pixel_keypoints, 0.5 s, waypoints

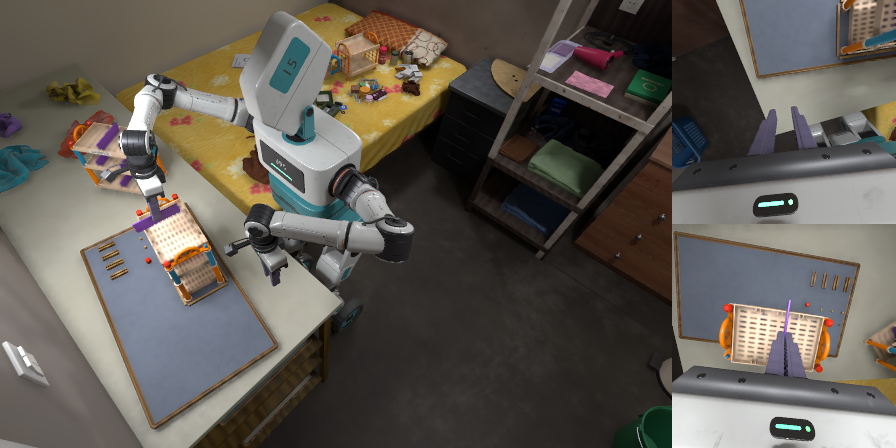R -529 -27 1129, -16 66 73, -59 -66 47, 2. L -179 147 1079, -3 60 80, -59 -65 47, 27. Base. Camera 1218, 3 -60 -80

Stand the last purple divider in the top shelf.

R323449519333494520331490517 L431542500 B500500500
